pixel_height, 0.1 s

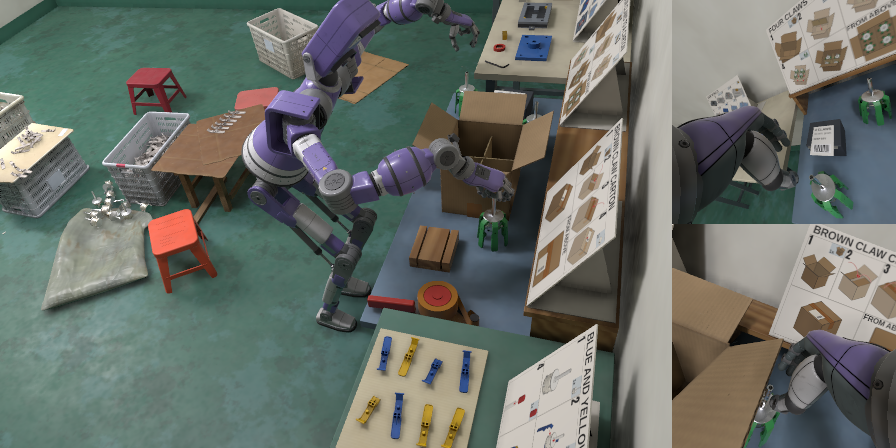R 282 1128 1282, 19 96 22, 91 -9 -39, 39, tips 15 20 124, 23 74 125, 6 74 125, -10 40 66. L 313 1042 2004, 10 99 1, -98 10 -15, 40, tips 15 -19 124, 24 -74 125, 6 -74 125, -10 -40 67. Base. Camera 1326, -10 67 73, 99 14 0

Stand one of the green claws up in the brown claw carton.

R492198178500500500490t500505500i500496500m500495500r500500500 L464044285500500500501t500500500i500500500m500500500r500501500 B500500500
